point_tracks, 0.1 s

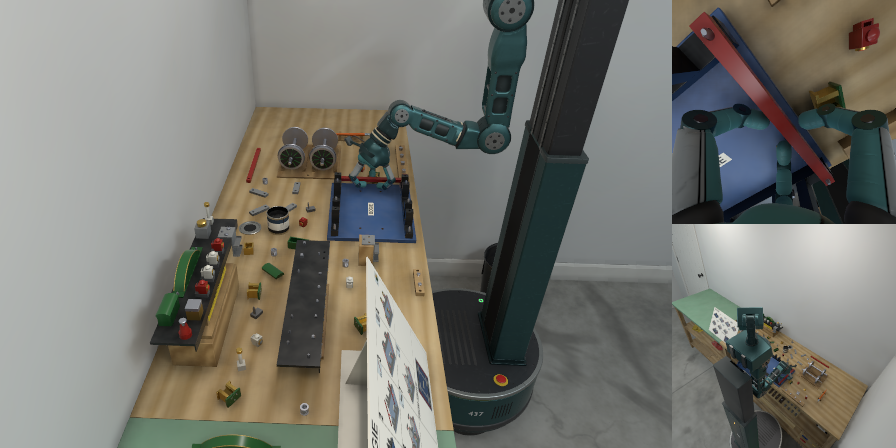R 107 -119 1610, -3 73 68, 91 -26 31, 37, tips 0 -27 136, 23 14 136, -23 13 137. Base. Camera 854, 1 -81 -58
0: (373.6, 150.9, 1.527)
1: (362.0, 185.7, 1.601)
2: (378.9, 181.3, 1.618)
3: (0.000, -0.027, 0.136)
4: (0.023, 0.014, 0.136)
5: (-0.023, 0.013, 0.137)
base: (0.000, 0.000, 0.000)

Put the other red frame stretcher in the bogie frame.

0: (373.7, 149.4, 1.525)
1: (362.0, 184.3, 1.598)
2: (379.0, 179.9, 1.616)
3: (0.000, -0.026, 0.137)
4: (0.023, 0.013, 0.136)
5: (-0.023, 0.013, 0.136)
